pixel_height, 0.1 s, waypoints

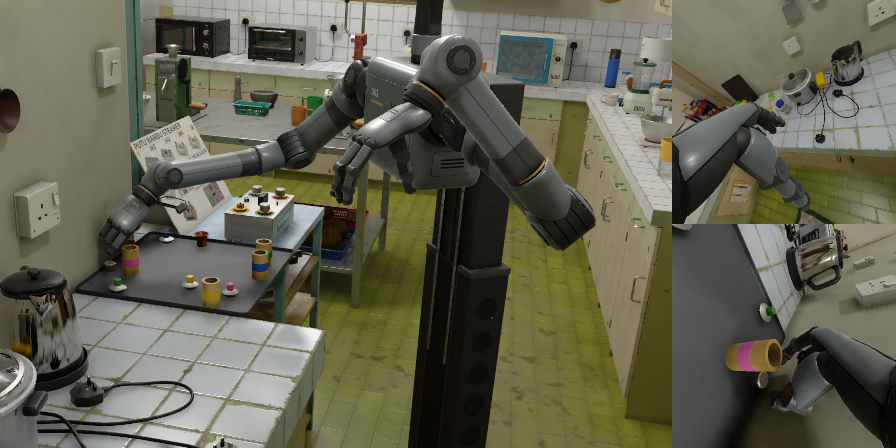R -523 725 1803, -53 84 11, -22 -1 -98, 26, tips 17 17 123, 26 75 125, 6 44 75, -13 41 67. L 76 333 1119, 0 100 0, 92 0 38, 96, tips 17 13 122, 29 -106 123, 6 -107 125, -18 -107 121. Base. Camera 791, 2 33 94, 100 -5 0

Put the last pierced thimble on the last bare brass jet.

R112252052500500500499t500500500i500500500m500500501r500500500 L374188458
